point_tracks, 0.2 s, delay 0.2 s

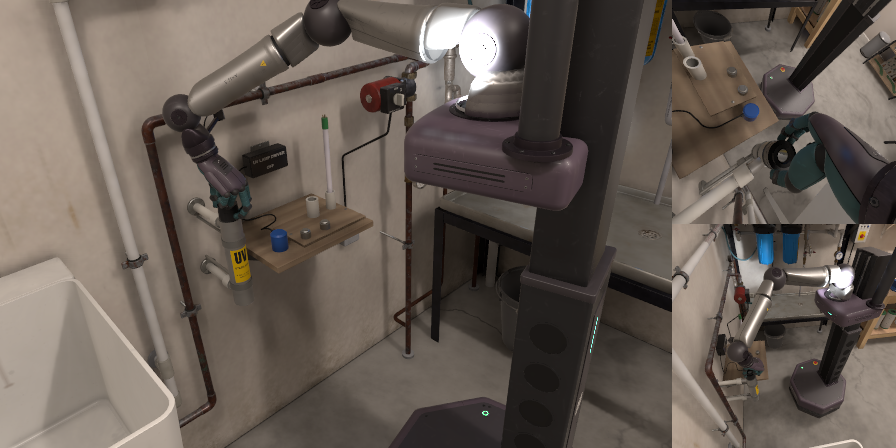R -246 -38 1185, -20 74 64, 91 38 -16, 41, tips 14 18 124, 24 74 125, 6 75 125, -10 42 56, -22 42 51. Base. Camera 663, -6 -88 -47
0: (230.8, 163.6, 1.108)
1: (215.5, 201.4, 1.190)
2: (238.9, 211.3, 1.181)
3: (0.014, 0.018, 0.124)
4: (0.024, 0.074, 0.125)
5: (0.006, 0.075, 0.125)
6: (-0.010, 0.042, 0.056)
7: (-0.022, 0.042, 0.051)
base: (0.000, 0.000, 0.000)

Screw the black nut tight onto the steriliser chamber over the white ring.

0: (216.6, 167.1, 1.096)
1: (224.0, 199.8, 1.200)
2: (229.7, 212.7, 1.172)
3: (0.020, 0.047, 0.116)
4: (0.023, 0.060, 0.122)
5: (0.006, 0.059, 0.120)
6: (-0.010, 0.042, 0.057)
7: (-0.021, 0.041, 0.051)
